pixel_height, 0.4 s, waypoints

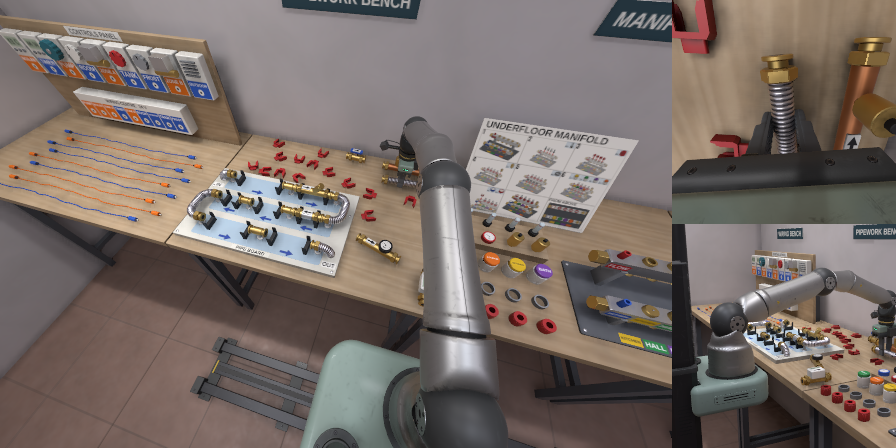R 247 685 704, 0 100 0, 23 0 97, 25. Base. Camera 708, 0 81 59, 100 0 0

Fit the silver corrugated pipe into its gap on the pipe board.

R394169085500500500475
